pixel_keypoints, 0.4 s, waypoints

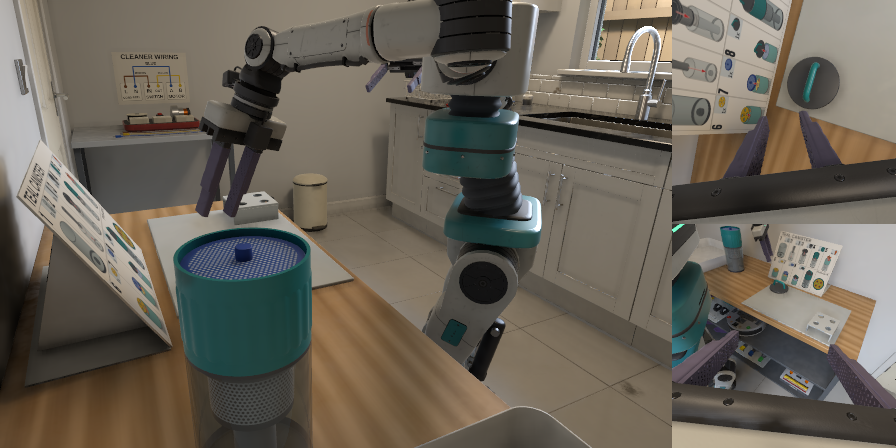R 158 -403 1379, -50 70 -51, -81 -17 56, 128. L -194 -27 770, -38 88 30, 61 0 79, 44. Camera 429, 1 -94 -34

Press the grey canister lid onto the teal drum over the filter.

R569263500 L401430598400521590365515618
